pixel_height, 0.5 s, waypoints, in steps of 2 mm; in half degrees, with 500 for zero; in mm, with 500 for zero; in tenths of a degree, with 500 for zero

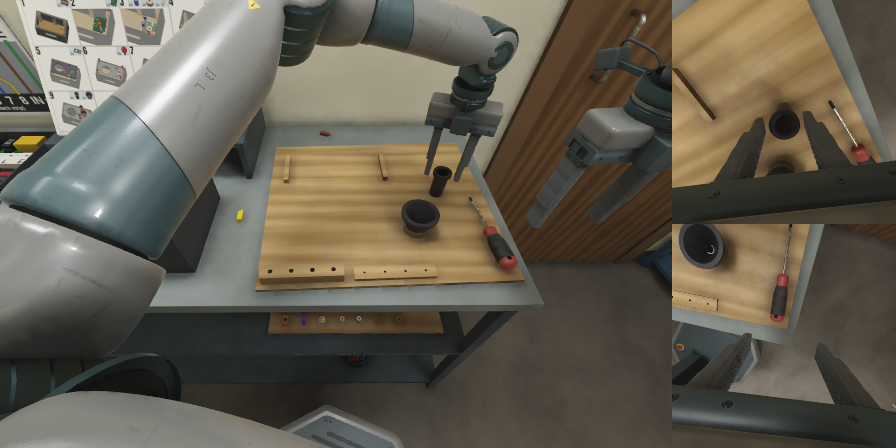R 353 343 305, 0 100 0, 100 0 9, 90. L 242 445 528, 0 100 0, 94 0 -35, 54. Base. Camera 1322, 0 77 64, 100 0 0

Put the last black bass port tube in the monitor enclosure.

R566215489500501500500 L442170439500500499475 B500500500
